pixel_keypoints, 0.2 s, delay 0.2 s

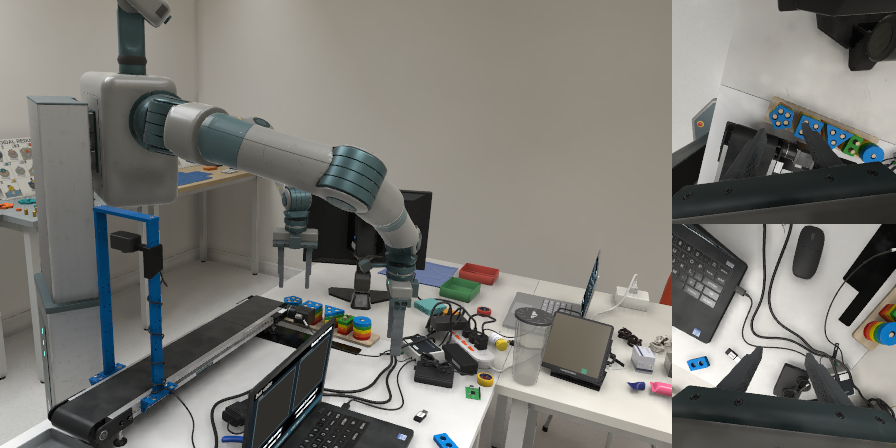R 139 283 1332, -5 96 27, 1 -27 96, 78. L -125 177 1650, -5 96 27, 100 4 3, 65. Base. Camera 732, 5 -96 -26

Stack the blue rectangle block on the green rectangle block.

R585635419588726419573692423 L459530500 B500500500
